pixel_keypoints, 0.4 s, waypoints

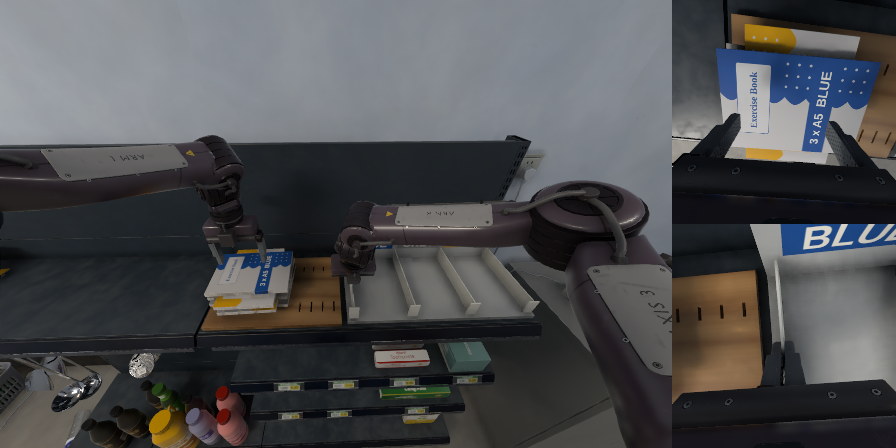R 42 154 662, -1 49 87, 100 -2 3, 2. L -247 90 591, 0 81 58, 100 -4 5, 100. Base. Camera 1595, 0 -81 -58

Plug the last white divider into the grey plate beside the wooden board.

R516556502508577501519577502 L394494500 B500500500
